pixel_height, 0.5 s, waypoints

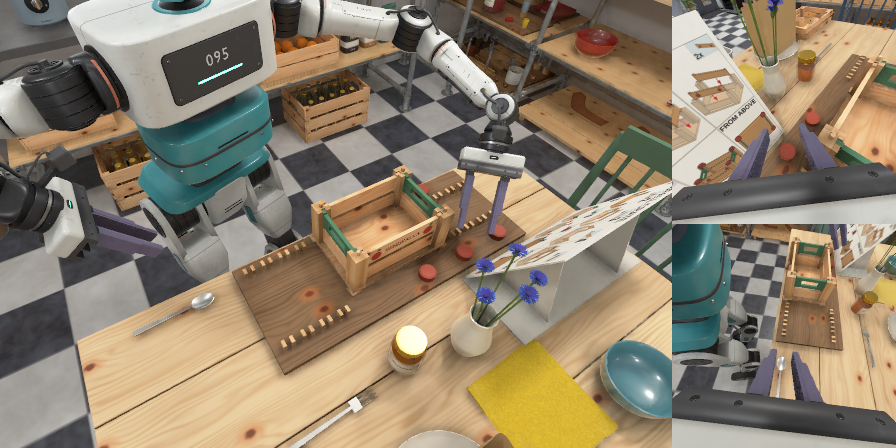R -325 560 421, 49 82 30, 52 0 -86, 27. L 322 673 560, -18 71 -69, -97 -1 24, 54. Base. Camera 801, 1 77 64, 100 -1 0

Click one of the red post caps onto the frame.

R149241241 L465249034500500499500 B500500500
